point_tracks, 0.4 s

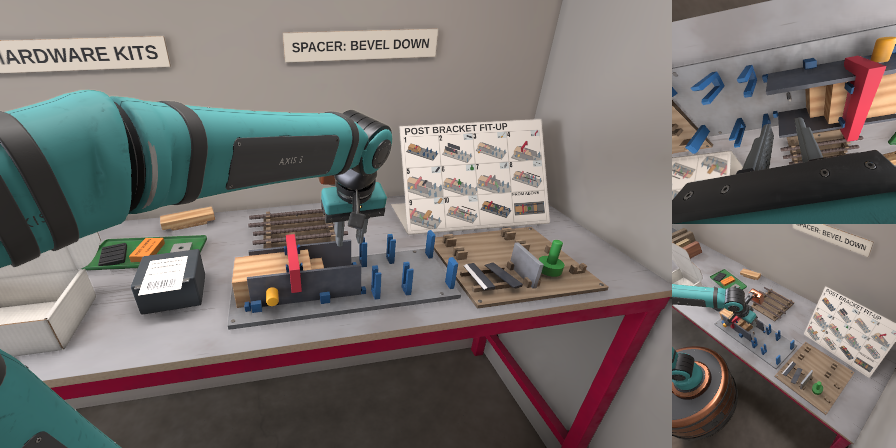R 27 27 744, -4 70 72, -97 13 -19, 31. Camera 510, -2 -87 -49
0: (353.3, 191.4, 0.658)
1: (360.8, 234.8, 0.749)
2: (336.2, 238.3, 0.739)

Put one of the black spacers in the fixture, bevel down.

0: (414.1, 183.4, 0.679)
1: (416.6, 230.3, 0.762)
2: (393.6, 234.6, 0.750)
